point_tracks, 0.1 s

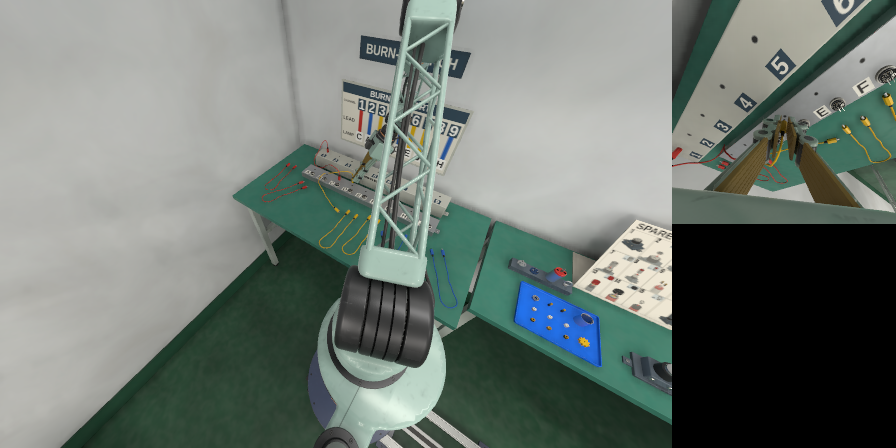R 109 -245 1180, -45 58 68, 6 78 -63, 12. Base. Camera 1648, 0 -63 -78
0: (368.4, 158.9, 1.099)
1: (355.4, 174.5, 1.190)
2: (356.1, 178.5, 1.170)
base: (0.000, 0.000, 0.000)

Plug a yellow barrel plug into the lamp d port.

0: (368.7, 159.7, 1.101)
1: (355.5, 175.7, 1.188)
2: (355.9, 178.2, 1.176)
